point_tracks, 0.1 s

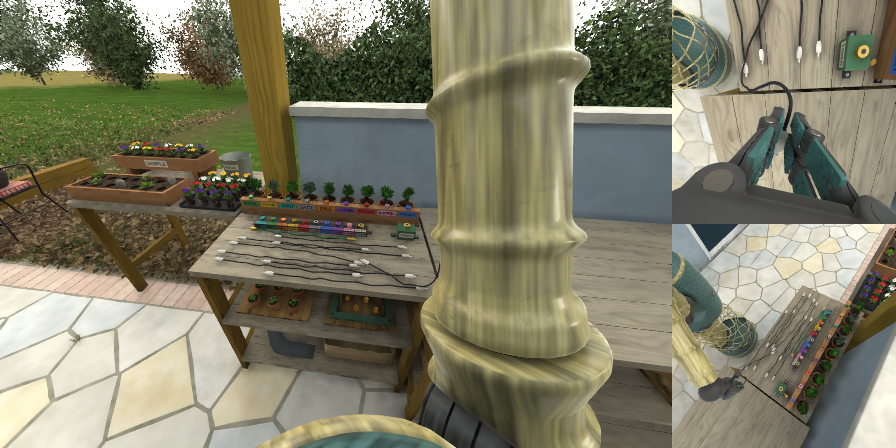R 385 -25 699, 1 82 57, 46 -51 73, 12. Base. Head -36 35. Camera 616, 0 -82 -57
0: (471.0, 179.0, 0.631)
1: (458.0, 217.5, 0.687)
2: (458.6, 212.5, 0.710)
base: (0.000, 0.000, 0.000)
head: (-0.626, 0.610)

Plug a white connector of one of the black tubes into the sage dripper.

0: (442.7, 158.5, 0.647)
1: (432.1, 196.8, 0.709)
2: (433.0, 194.1, 0.724)
